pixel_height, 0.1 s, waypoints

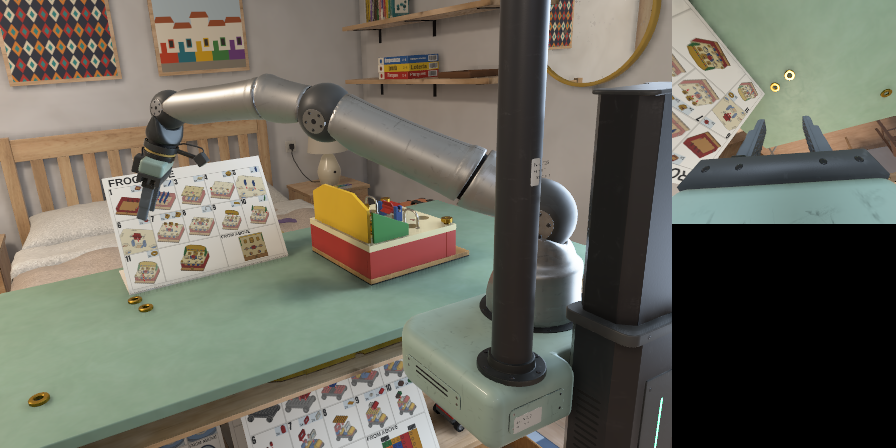R -427 272 1077, -38 92 1, 8 5 -100, 52. Base. Camera 502, -2 29 96, 100 7 0

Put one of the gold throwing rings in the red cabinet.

R140234176498505507500 B500500500
